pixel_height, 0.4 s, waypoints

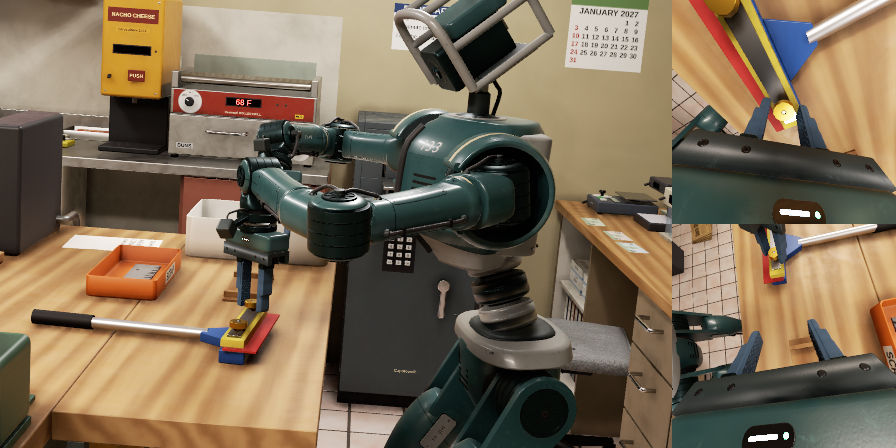R -99 382 1956, -1 75 -66, -100 0 1, 64. L -103 461 1744, 0 100 0, -71 0 71, 37. Base. Camera 518, 1 18 98, 100 -7 0

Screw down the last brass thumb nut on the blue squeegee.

R266229137500502501500 L252300058500429500483 B500500500
